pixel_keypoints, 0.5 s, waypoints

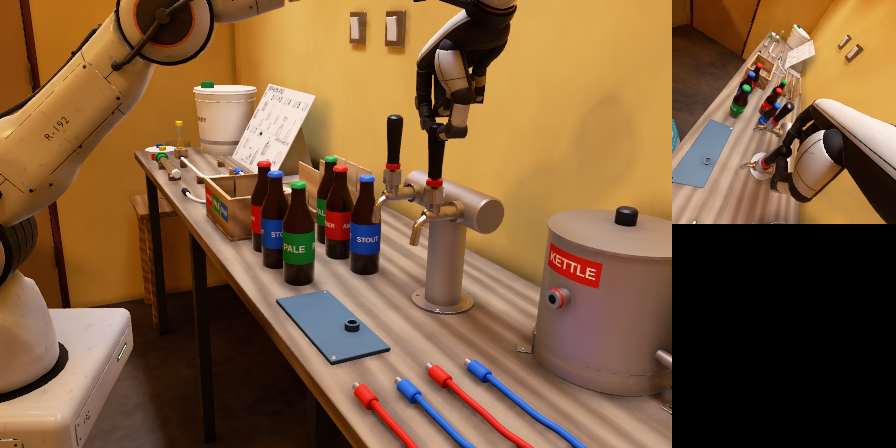R 155 -126 902, -2 95 31, -23 -30 92, 10, tips 24 44 154, 25 87 156, 9 63 89, -14 60 80, -31 59 72. Base. Camera 467, 1 -95 -31

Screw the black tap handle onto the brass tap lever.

R607250496599376502604373490t501509496i502490496m500501499r500501498l501500500 B499500500
